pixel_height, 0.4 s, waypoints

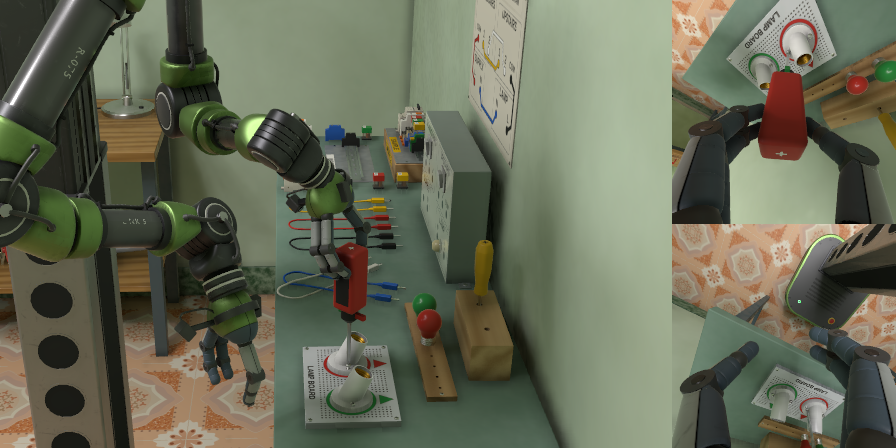R -138 791 1146, 0 100 0, -62 0 78, 56, tips 0 -37 145, 12 36 146, -12 36 147. L 32 687 1330, 30 92 -26, 63 1 78, 35, tips 0 26 144, 12 -26 146, -12 -26 146. Base. Camera 906, 1 42 91, 100 -1 0

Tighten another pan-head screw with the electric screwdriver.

R234383115500500500501t500500500i500500500m500500500 L349265215500500501485t500471488i500526491m500526491 B500500500
